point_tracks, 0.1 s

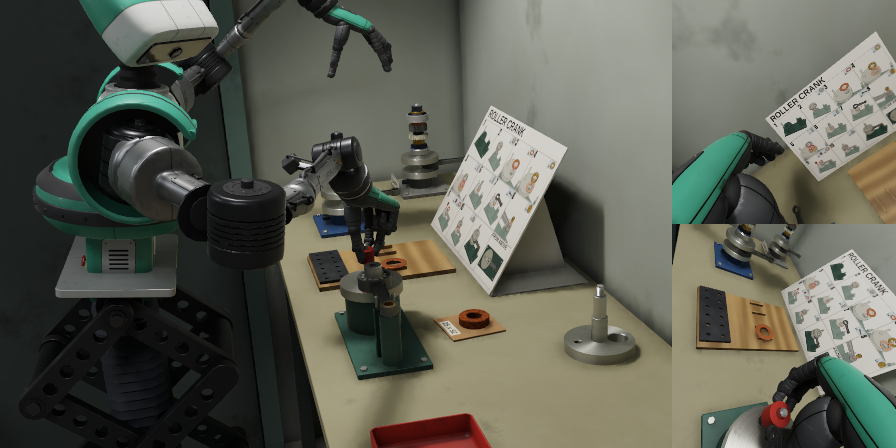R 54 45 1494, 6 95 32, 51 -30 80, 20, tips 16 27 125, 24 64 125, 6 61 125, -10 43 56, -22 42 51. L 49 -321 1791, 9 95 31, -99 13 -11, 96, tips 15 12 123, 21 -106 124, 4 -106 125, -13 -107 122, -28 -104 102. Base. Camera 660, -8 -94 -32
0: (362.8, 182.2, 1.456)
1: (360.5, 252.9, 1.478)
2: (371.7, 245.2, 1.510)
3: (0.016, 0.027, 0.125)
4: (0.024, 0.064, 0.125)
5: (0.006, 0.061, 0.125)
6: (-0.010, 0.043, 0.056)
7: (-0.022, 0.042, 0.051)
10: (353.7, 8.8, 1.754)
11: (330.8, 71.2, 1.785)
12: (385.9, 65.0, 1.798)
13: (0.015, 0.012, 0.123)
14: (0.021, -0.106, 0.124)
15: (0.004, -0.106, 0.125)
16: (-0.013, -0.107, 0.122)
17: (-0.028, -0.104, 0.102)
base: (0.000, 0.000, 0.000)

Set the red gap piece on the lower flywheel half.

0: (364.6, 193.2, 1.461)
1: (364.5, 262.0, 1.489)
2: (371.5, 257.0, 1.509)
3: (0.015, 0.039, 0.122)
4: (0.023, 0.060, 0.124)
5: (0.006, 0.054, 0.122)
6: (-0.011, 0.043, 0.056)
7: (-0.021, 0.042, 0.051)
10: (354.1, 8.9, 1.754)
11: (331.2, 71.2, 1.785)
12: (386.3, 65.1, 1.798)
